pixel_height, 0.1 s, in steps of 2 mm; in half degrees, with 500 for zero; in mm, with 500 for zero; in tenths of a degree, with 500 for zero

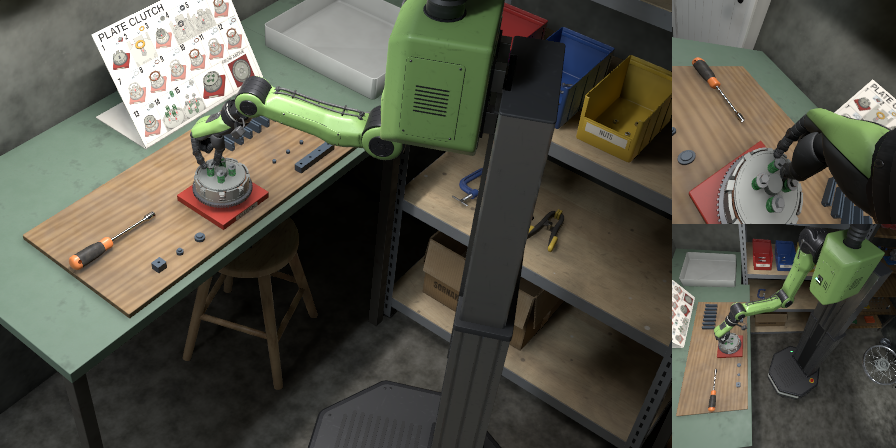R -232 1341 1605, 0 100 0, -95 0 32, 0, tips 5 37 125, 25 57 126, 6 45 76, -10 41 67. Base. Camera 2317, 3 69 73, 100 -4 0

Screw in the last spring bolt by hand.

R209161488500500500502t498497500i504502500m500500499r500500499 B500500500
